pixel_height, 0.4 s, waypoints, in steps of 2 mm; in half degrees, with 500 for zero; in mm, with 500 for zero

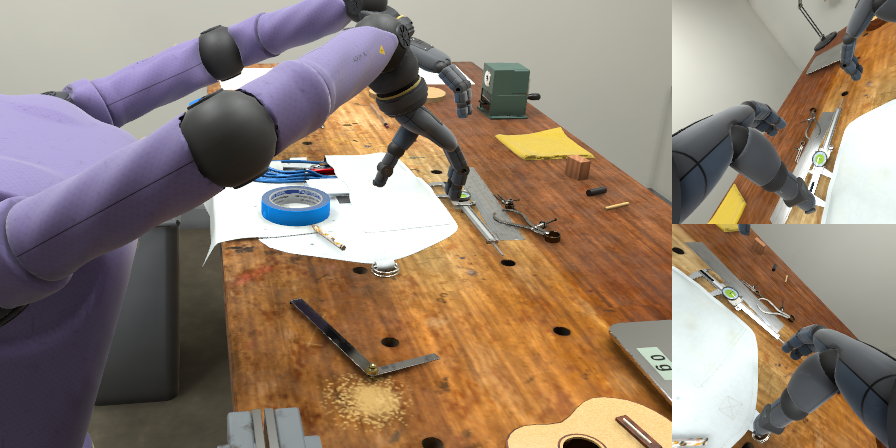R 119 390 1021, -17 98 -2, 97 17 16, 83, tips 17 -11 104, 26 92 107, 7 92 107. L 160 350 1237, 19 98 -10, -86 21 46, 83, tips 17 11 104, 26 -92 107, 7 -92 107. Camera 1392, 1 40 91, 100 -3 0

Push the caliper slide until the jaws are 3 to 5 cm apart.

done
